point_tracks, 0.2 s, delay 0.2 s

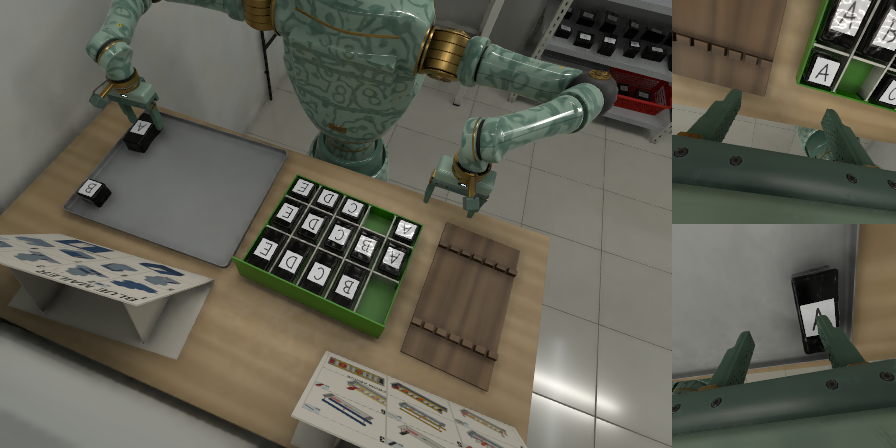R -514 -278 1027, -5 51 86, -96 -27 10, 70. L 251 -44 841, -4 49 87, -93 -34 15, 89. Base. Camera 880, 4 -49 -87
0: (125.8, 83.7, 0.924)
1: (159.9, 124.1, 1.022)
2: (129.9, 116.2, 1.032)
10: (466.7, 170.2, 0.736)
11: (424.6, 195.2, 0.849)
12: (472.4, 211.5, 0.833)
base: (0.000, 0.000, 0.000)

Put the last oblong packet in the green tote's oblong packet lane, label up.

0: (110.8, 76.4, 0.933)
1: (146.2, 116.6, 1.033)
2: (116.3, 109.0, 1.041)
10: (466.7, 170.4, 0.736)
11: (424.6, 195.4, 0.849)
12: (472.4, 211.6, 0.833)
